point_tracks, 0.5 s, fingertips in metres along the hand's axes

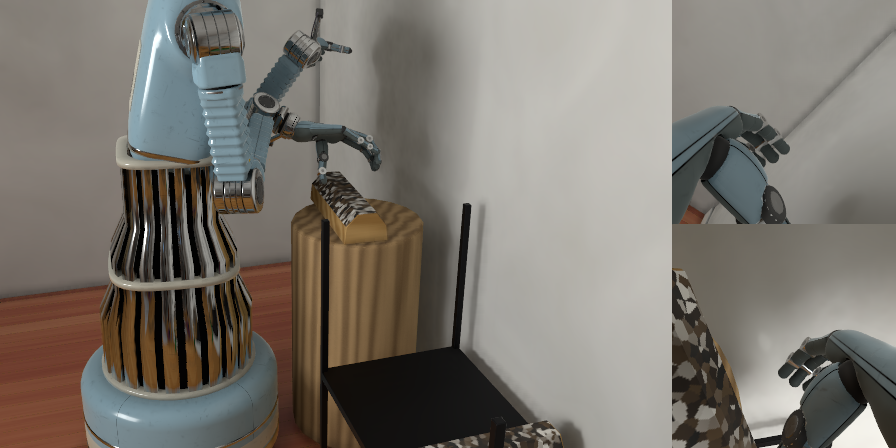R 30 -125 1831, 31 94 -15, 92 -26 28, 108, tips 16 23 126, 25 155 127, 7 155 127, -11 156 122, -28 156 103. L -8 -465 2067, 84 0 54, 53 22 -82, 108, tips 16 -23 126, 25 -155 127, 7 -155 127, -11 -156 122, -28 -156 103. Camera 1254, 1 -93 -38
0: (332.1, 123.3, 1.848)
1: (322.7, 176.8, 1.813)
2: (372.6, 163.6, 1.849)
3 thumb: (0.016, 0.023, 0.126)
4 index: (0.025, 0.155, 0.127)
5 middle: (0.007, 0.155, 0.127)
6 ring: (-0.011, 0.156, 0.122)
7 little: (-0.028, 0.156, 0.103)
10: (292.6, 42.7, 2.003)
11: (344.7, 49.1, 2.015)
12: (319.6, 47.4, 2.120)
13 thumb: (0.016, -0.023, 0.126)
14 index: (0.025, -0.155, 0.127)
15 middle: (0.007, -0.155, 0.127)
16 ring: (-0.011, -0.156, 0.122)
17 little: (-0.028, -0.156, 0.103)

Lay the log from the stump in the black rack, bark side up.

0: (332.1, 138.0, 1.859)
1: (322.4, 191.7, 1.827)
2: (371.9, 178.5, 1.863)
10: (292.5, 42.7, 2.003)
11: (344.7, 49.2, 2.015)
12: (319.6, 47.4, 2.120)
